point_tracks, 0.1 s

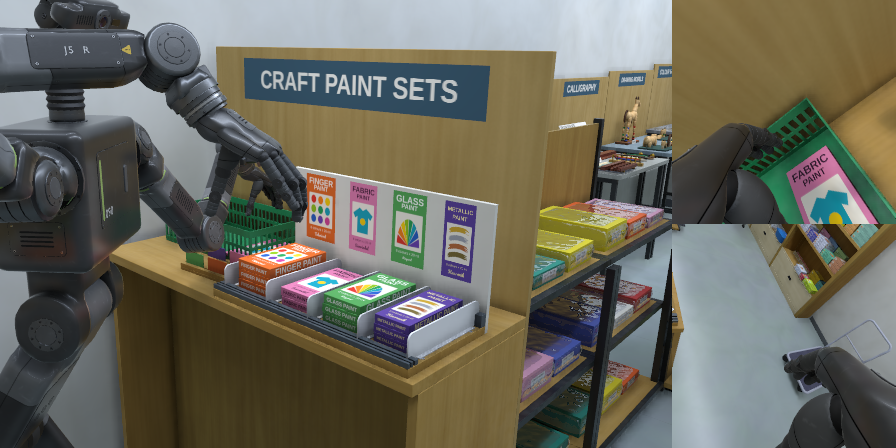R -110 -20 863, -2 96 26, 100 2 -3, 96, tips 15 -12 123, 21 106 124, 4 106 125, -13 107 122, -28 104 102. L -216 -45 1932, -2 96 26, -69 18 -70, 96, tips 15 15 122, 21 -108 123, 4 -109 125, -13 -109 121, -28 -107 101. Base. Camera 613, 2 -97 -26
0: (252.0, 118.3, 0.832)
1: (210.7, 207.0, 0.865)
2: (296.4, 209.1, 0.862)
3: (0.015, -0.012, 0.123)
4: (0.021, 0.106, 0.124)
5: (0.004, 0.106, 0.125)
6: (-0.013, 0.107, 0.122)
7: (-0.028, 0.104, 0.102)
10: (262.8, 168.8, 1.901)
11: (248.3, 211.3, 1.891)
12: (277.7, 205.0, 1.973)
13: (0.015, 0.015, 0.122)
14: (0.021, -0.108, 0.123)
15: (0.004, -0.109, 0.125)
16: (-0.013, -0.109, 0.121)
17: (-0.028, -0.107, 0.101)
base: (0.000, 0.000, 0.000)

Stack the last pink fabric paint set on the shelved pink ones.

0: (251.6, 118.2, 0.832)
1: (210.5, 207.0, 0.865)
2: (296.2, 209.0, 0.862)
10: (261.3, 167.3, 1.896)
11: (246.5, 209.8, 1.888)
12: (276.7, 203.7, 1.968)
13: (0.015, 0.016, 0.121)
14: (0.021, -0.109, 0.122)
15: (0.004, -0.110, 0.124)
16: (-0.013, -0.110, 0.120)
17: (-0.028, -0.108, 0.100)
